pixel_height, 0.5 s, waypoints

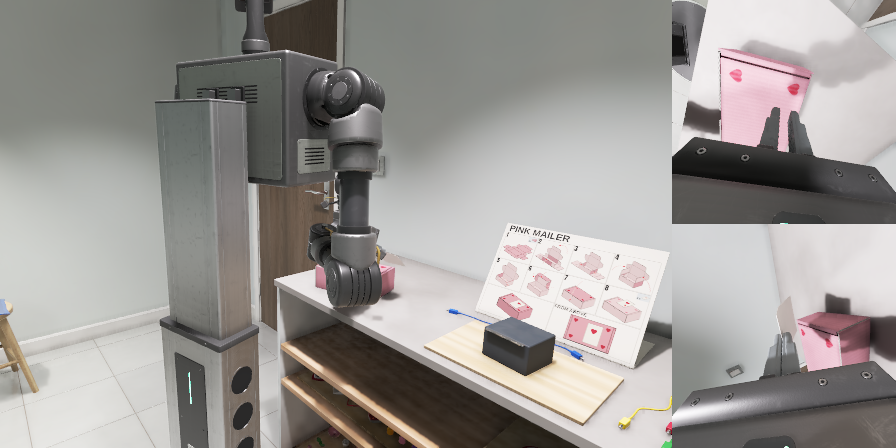R 146 362 1252, 58 40 71, -24 92 -32, 0. L 45 390 1467, 1 100 2, 54 -2 84, 13. Base. Camera 542, 0 22 98, 100 -2 0

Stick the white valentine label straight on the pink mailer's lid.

R354246162498489502501 L345241152 B500500500
